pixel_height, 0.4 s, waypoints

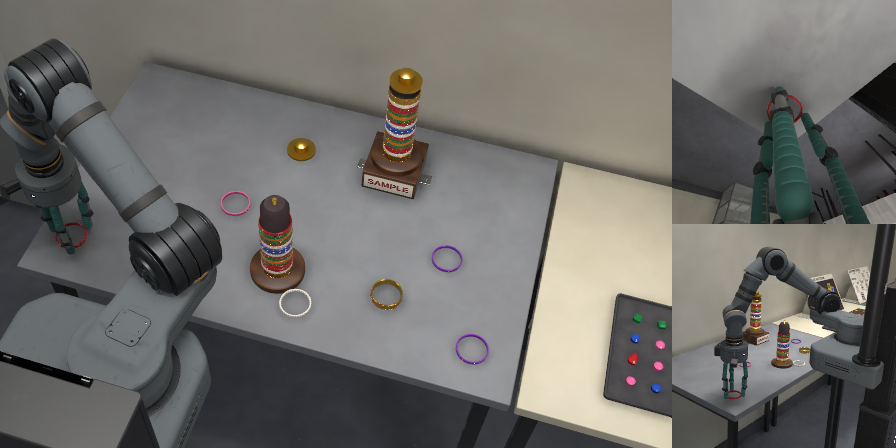R -465 1354 958, 0 100 0, 93 0 -36, 58. Base. Camera 1388, 2 81 59, 100 -3 0

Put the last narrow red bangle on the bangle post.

R117202146500459500495 B500500500
